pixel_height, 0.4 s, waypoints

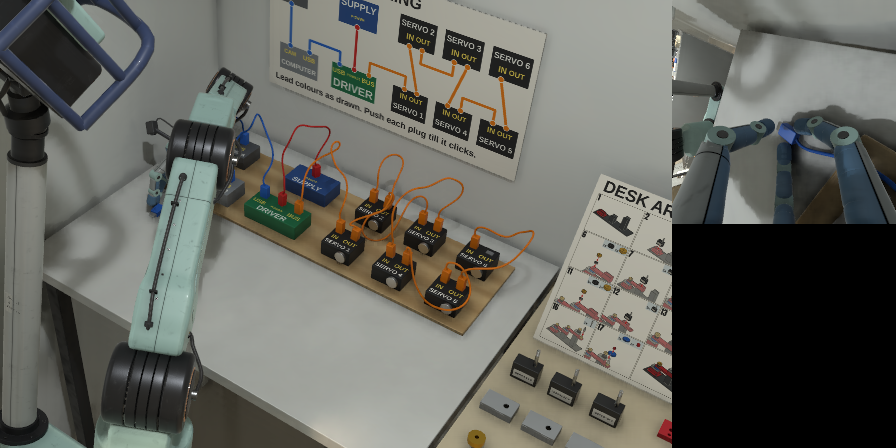R -281 1130 1405, -49 66 -57, 44 75 49, 26, tips 0 -21 146, 18 11 146, -18 11 146. Base. Camera 1152, 3 64 77, 100 -5 0

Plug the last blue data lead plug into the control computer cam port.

R159203017500500500499t500502500i498499500m502499500 B500500500
